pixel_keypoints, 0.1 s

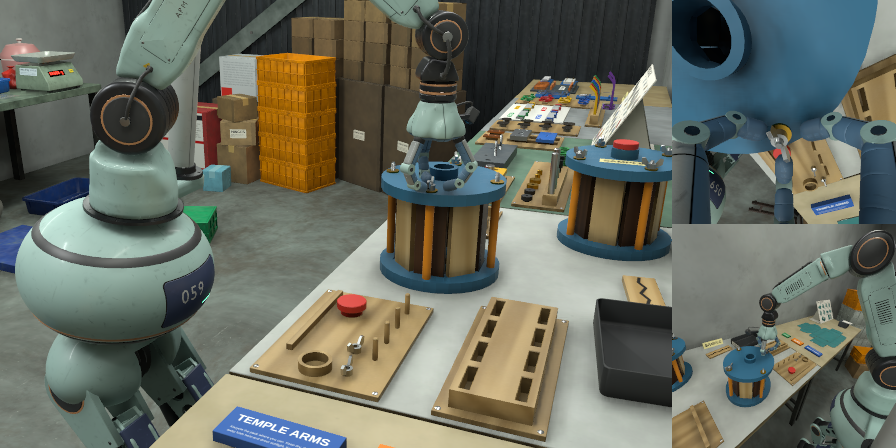R 162 -59 1156, -1 94 33, 18 33 -93, 35, tips 0 -26 132, 22 13 132, -22 13 132. Base. Camera 516, 0 -94 -33

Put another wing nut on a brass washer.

R599331496590430498601444494t500500500i500500500m500500500 B500500500
